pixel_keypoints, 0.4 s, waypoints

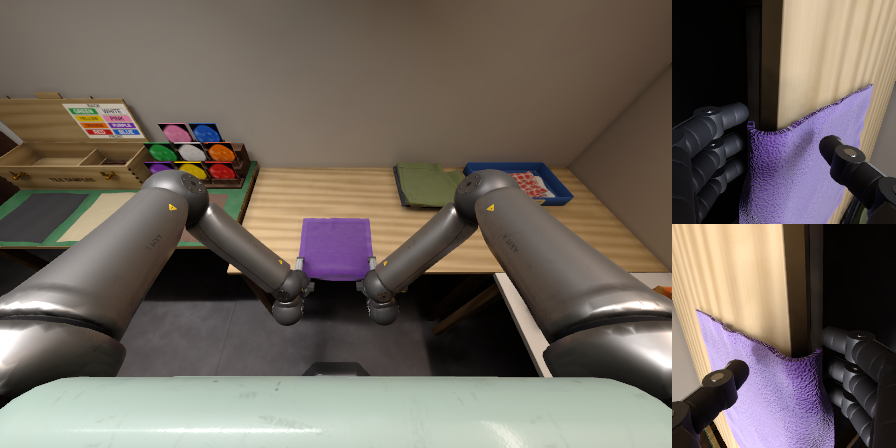R 120 163 792, 1 -22 98, 0 98 22, 55, tips 0 -37 144, 23 36 146, 0 36 146, -23 36 146. L -119 165 789, 0 -21 98, 2 -98 -21, 55, tips 0 37 145, 23 -36 147, 0 -35 147, -23 -36 147. Base. Head 0 52. Camera 1488, 0 -61 -79

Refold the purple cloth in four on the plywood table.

R540592456534548460533584464t500500500i500500500m500500500r500500500 L459592455464549460465584464t500500500i500500500m500501500r500500500 B500500500
